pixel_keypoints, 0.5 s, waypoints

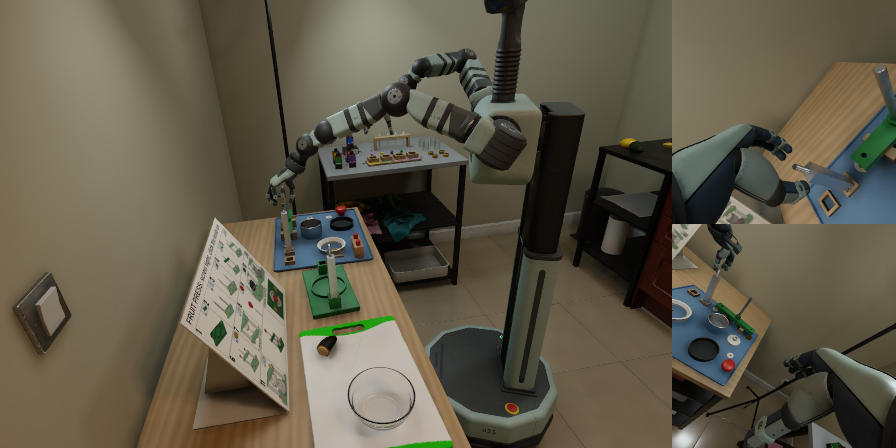R 167 -358 1510, -1 93 37, -99 -5 9, 81, tips 13 -10 103, 18 89 104, 3 90 105, -11 90 102. L -172 -76 1256, 7 89 45, 99 -11 7, 38, tips 13 -14 105, 20 -65 106, 5 -65 106, -8 -34 55. Base. Camera 1529, -7 -89 -45

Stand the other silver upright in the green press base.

R543313500 L443437521458486520437489520t499501500i500500500m500500500r500500500 B500500500
